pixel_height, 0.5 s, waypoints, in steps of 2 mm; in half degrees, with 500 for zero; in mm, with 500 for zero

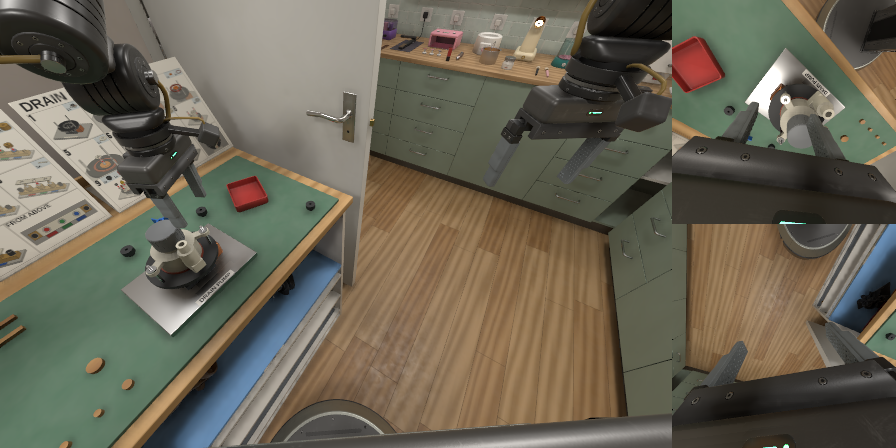R 296 236 313, 0 100 0, -100 0 -6, 110. L -267 319 334, 1 100 0, -8 0 -100, 68. Camera 1361, 0 74 67, 100 0 0

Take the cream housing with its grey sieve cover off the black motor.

R529174562500500500500 L154221519500555500500
